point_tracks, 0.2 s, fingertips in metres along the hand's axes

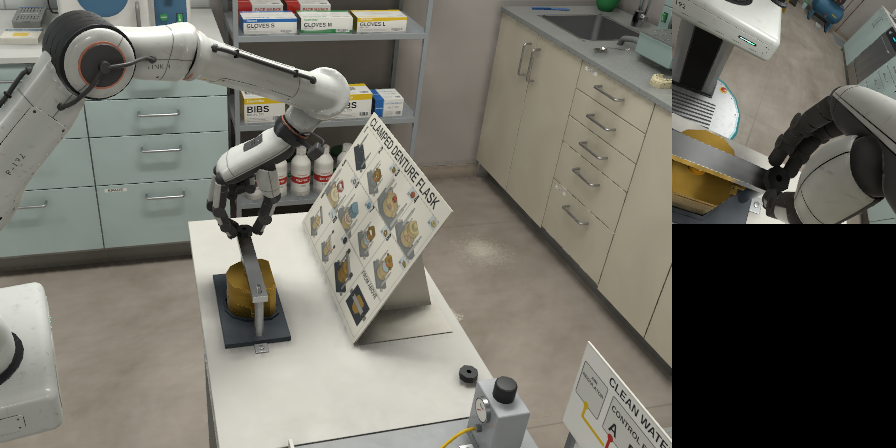R -172 3 1308, -6 85 53, -99 -1 -11, 25, tips 21 44 176, 34 91 178, 9 89 179, -14 61 80, -31 59 72. Base. Camera 824, 6 -85 -52
0: (244.1, 168.5, 1.245)
1: (256.4, 224.8, 1.310)
2: (232.5, 224.7, 1.305)
3 thumb: (0.021, 0.044, 0.176)
4 index: (0.034, 0.091, 0.178)
5 middle: (0.009, 0.089, 0.179)
6 ring: (-0.014, 0.061, 0.080)
7 little: (-0.031, 0.059, 0.072)
base: (0.000, 0.000, 0.000)

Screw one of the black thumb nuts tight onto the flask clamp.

0: (244.2, 168.5, 1.244)
1: (257.3, 224.4, 1.312)
2: (231.5, 225.3, 1.303)
3 thumb: (0.021, 0.043, 0.176)
4 index: (0.034, 0.094, 0.178)
5 middle: (0.009, 0.091, 0.178)
6 ring: (-0.014, 0.061, 0.079)
7 little: (-0.030, 0.059, 0.072)
